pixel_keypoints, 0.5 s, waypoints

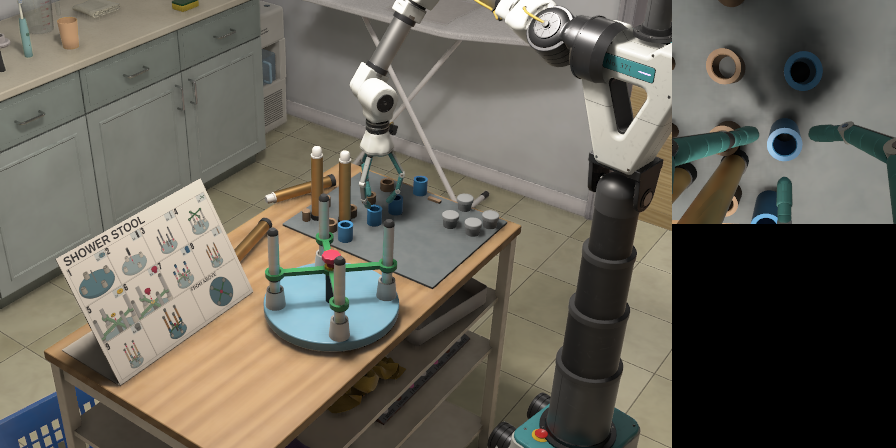R 103 -66 2530, 0 84 54, 45 48 -75, 56, tips 0 -34 199, 30 17 199, -29 18 199. Base. Camera 1383, 0 -84 -54

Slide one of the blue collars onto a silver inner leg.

R538421507530469508545491505t500500500i500499500m500500500 B500500500
